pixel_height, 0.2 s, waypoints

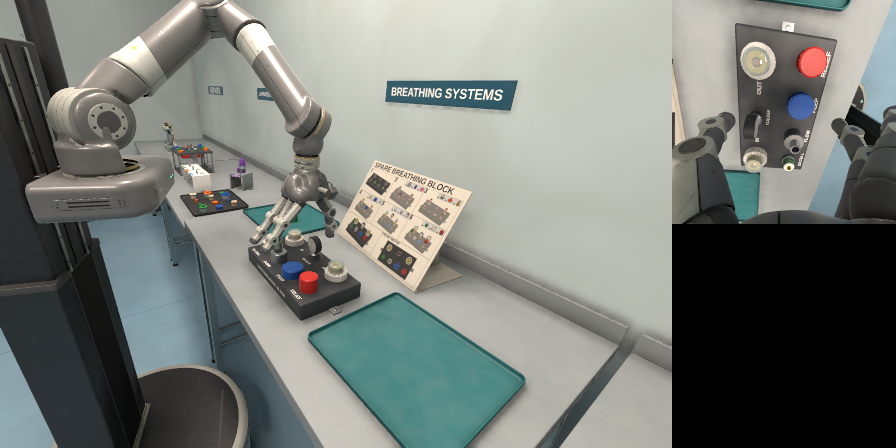R -65 341 716, -2 100 -2, -77 -3 -63, 135, tips 0 -80 176, 30 125 157, 0 78 178, -30 122 159. Base. Camera 487, 2 39 92, 100 -4 0

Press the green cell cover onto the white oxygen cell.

R302222161500486500485t500506500i500500500m500489500r500503498
